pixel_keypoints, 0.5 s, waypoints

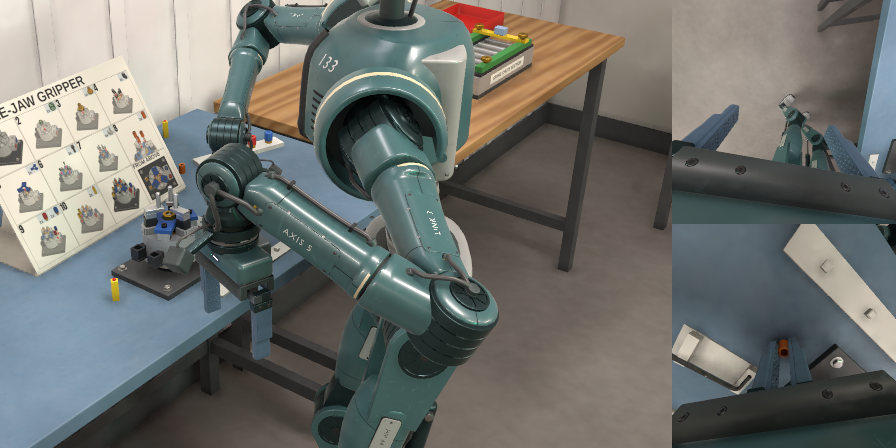R -201 23 1864, -3 87 49, 33 47 -82, 13. L -125 126 1226, -2 87 49, -58 -41 71, 110. Base. Camera 945, 3 -87 -48

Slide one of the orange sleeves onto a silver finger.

R384380471384463471388473473 B500500500
